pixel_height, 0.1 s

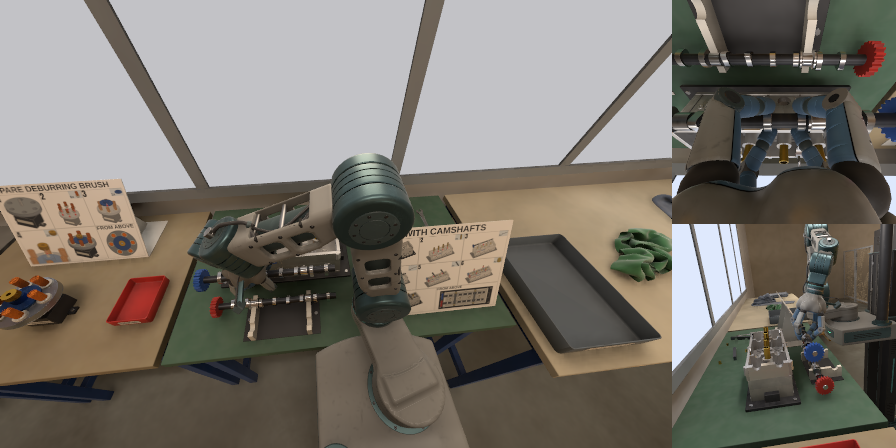R -217 572 311, -3 96 29, -77 -21 60, 37, tips 0 -29 154, 28 0 155, 0 27 155, -27 0 155. Base. Head -6 49. Camera 744, 0 75 66, 100 0 0

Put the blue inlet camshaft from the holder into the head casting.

R258256197502501500485t500522489i463500477m500465478r535500478 B500500500 E499500
